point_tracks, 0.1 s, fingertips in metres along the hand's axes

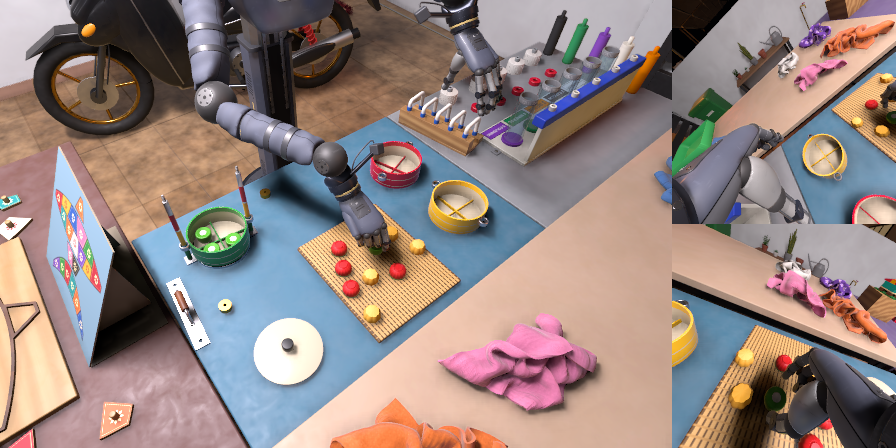R 95 31 968, 22 53 82, 49 67 -56, 33, tips 15 14 124, 15 80 125, 6 43 74, -10 40 66, -22 39 60. L 287 -284 932, -1 65 76, -56 -63 53, 96, tips 15 12 123, 21 -106 124, 4 -106 125, -13 -107 122, -28 -104 102. Base. Camera 818, 1 -65 -76
0: (367.8, 207.4, 0.869)
1: (369.6, 228.6, 0.982)
2: (382.1, 244.1, 0.953)
3 thumb: (0.015, 0.014, 0.124)
4 index: (0.015, 0.080, 0.125)
5 middle: (0.006, 0.043, 0.074)
6 ring: (-0.010, 0.040, 0.066)
7 little: (-0.022, 0.039, 0.060)
10: (477.4, 44.1, 0.840)
11: (444.9, 84.4, 0.963)
12: (482.4, 108.9, 0.901)
13 thumb: (0.015, 0.012, 0.123)
14 index: (0.021, -0.106, 0.124)
15 middle: (0.004, -0.106, 0.125)
16 ring: (-0.013, -0.107, 0.122)
17 little: (-0.028, -0.104, 0.102)
base: (0.000, 0.000, 0.000)

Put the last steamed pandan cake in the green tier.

0: (367.4, 211.0, 0.878)
1: (370.1, 232.7, 0.989)
2: (380.7, 245.9, 0.964)
3 thumb: (0.015, 0.019, 0.124)
4 index: (0.015, 0.075, 0.125)
6 ring: (-0.010, 0.040, 0.065)
7 little: (-0.021, 0.039, 0.060)
10: (477.4, 44.1, 0.840)
11: (444.9, 84.5, 0.963)
12: (482.4, 108.9, 0.901)
